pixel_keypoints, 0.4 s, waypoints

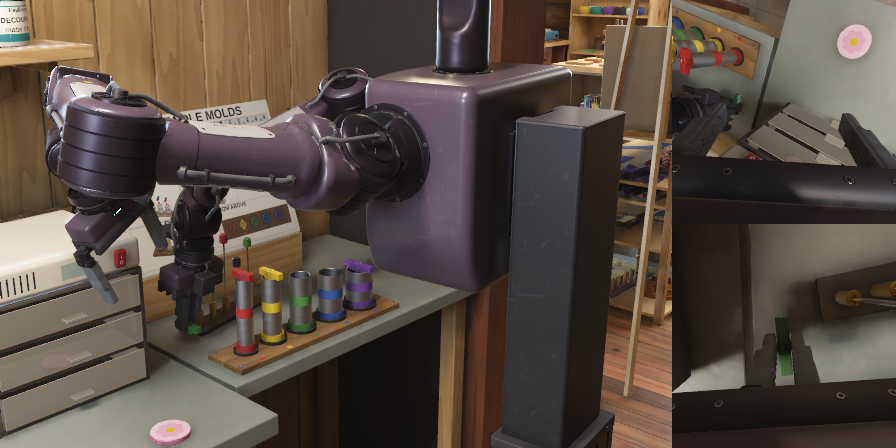R -267 175 1512, -16 90 41, 62 -23 75, 14. L -293 63 1230, 25 77 58, -46 63 -63, 110. Base. Camera 654, -1 -96 -29

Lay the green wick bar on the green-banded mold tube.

R370478485359572489368567482 L266466500 B500500500
